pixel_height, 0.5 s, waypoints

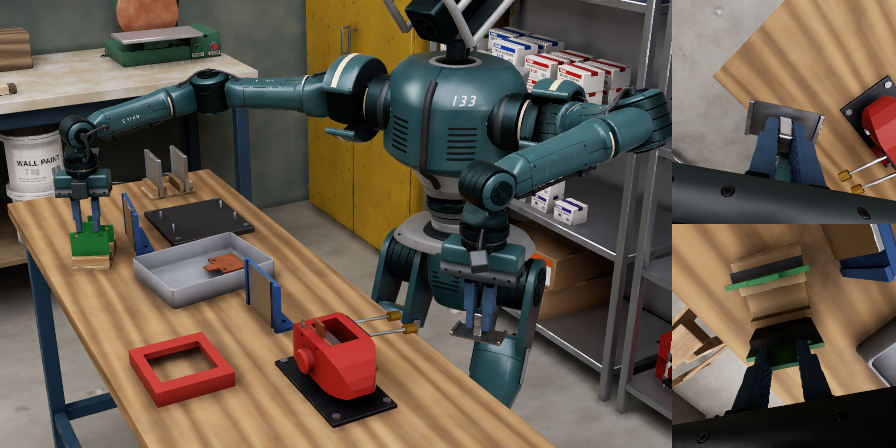R -534 767 1821, -1 100 1, 100 1 7, 25. L 206 653 1189, 0 100 0, -90 0 44, 13. Base. Camera 865, 0 39 92, 100 0 0

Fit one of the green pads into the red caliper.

R085174215499495499475 L478319212500500500487 B500500500
